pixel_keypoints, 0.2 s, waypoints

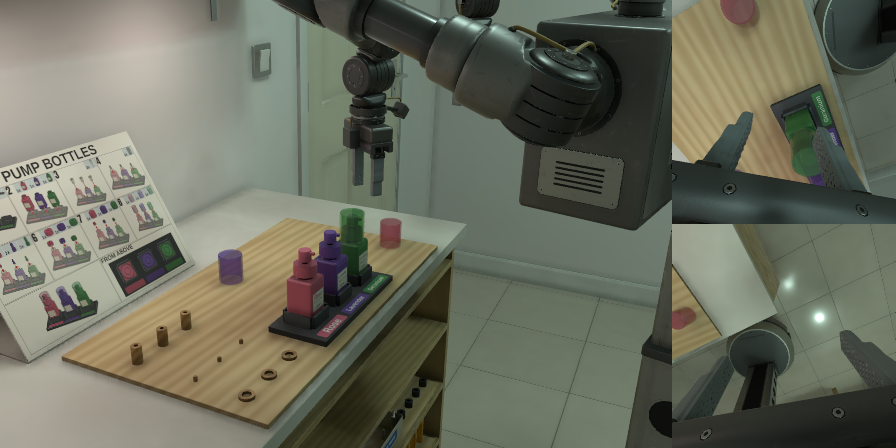R 308 -292 1597, 0 93 36, 64 -27 72, 110. L 59 -76 1336, 0 94 35, 44 32 -84, 63. Base. Camera 595, 0 -93 -36

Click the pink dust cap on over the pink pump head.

R636228500 L547377570555471570536454567 B500500500
